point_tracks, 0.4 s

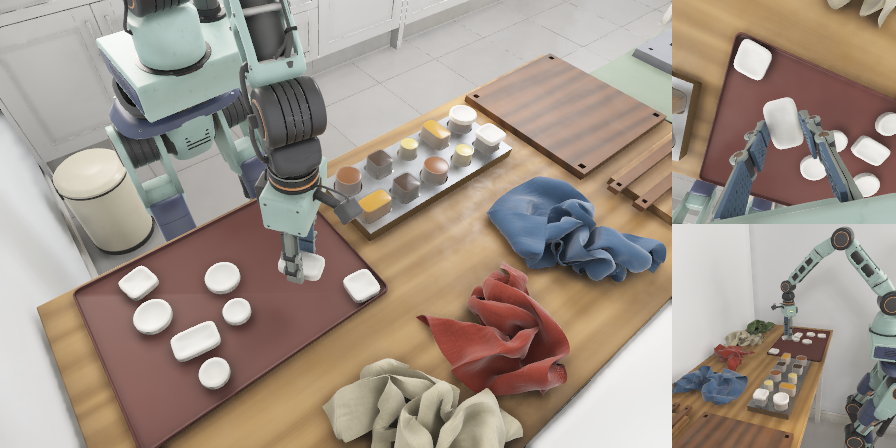R -55 54 697, -1 62 78, -28 75 -60, 44. Base. Camera 669, 2 -62 -78
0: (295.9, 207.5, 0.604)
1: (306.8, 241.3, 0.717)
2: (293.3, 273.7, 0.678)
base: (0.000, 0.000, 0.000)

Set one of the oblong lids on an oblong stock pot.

0: (339.0, 157.4, 0.633)
1: (343.8, 199.7, 0.743)
2: (330.0, 222.7, 0.712)
